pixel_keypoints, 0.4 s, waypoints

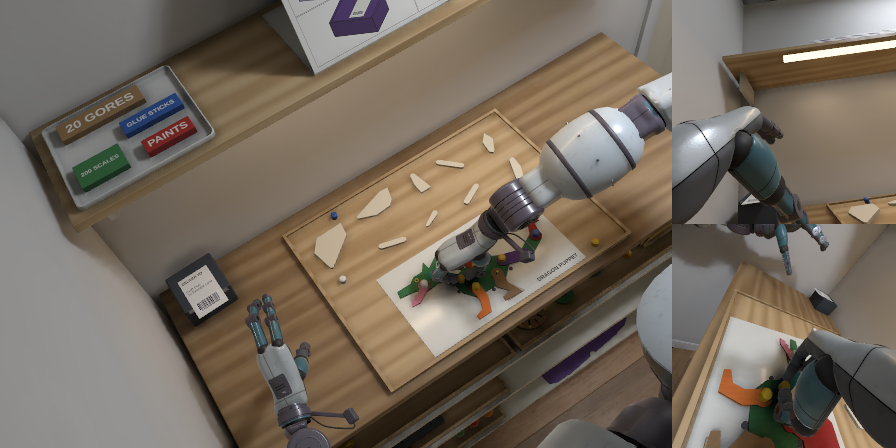R 277 121 1540, 15 54 83, -98 18 6, 3, tips 24 41 133, 27 73 136, 9 54 85. L -103 206 1376, -2 -54 84, 54 70 46, 119, tips 22 14 152, 30 -130 154, 6 -130 154. Base. Camera 1402, -16 -54 -83

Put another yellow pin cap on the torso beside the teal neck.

R622538500628578500616580500t500498500i500502500m500500500 L445716500i500500500m500500500 B500500500
